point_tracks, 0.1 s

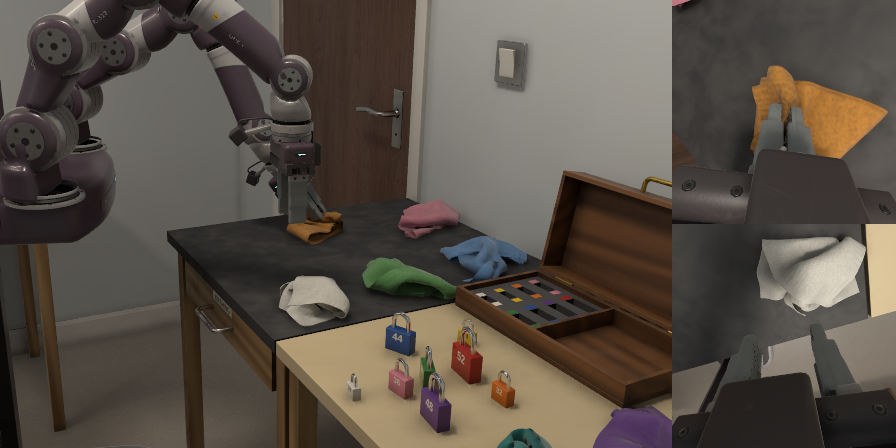R -74 -22 1295, -2 95 32, 35 30 -89, 50. L -41 -25 1664, 54 77 35, -44 61 -65, 7. Base. Camera 1363, 2 -95 -31
0: (290.8, 139.7, 1.258)
1: (285.0, 203.9, 1.326)
2: (297.2, 215.7, 1.264)
10: (284.9, 167.5, 1.621)
11: (313.1, 215.2, 1.655)
12: (319.0, 207.6, 1.673)
base: (0.000, 0.000, 0.000)

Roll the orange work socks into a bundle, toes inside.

0: (290.7, 139.6, 1.258)
1: (284.9, 203.9, 1.326)
2: (297.2, 215.7, 1.264)
10: (285.9, 165.7, 1.623)
11: (310.1, 217.2, 1.645)
12: (319.5, 207.1, 1.672)
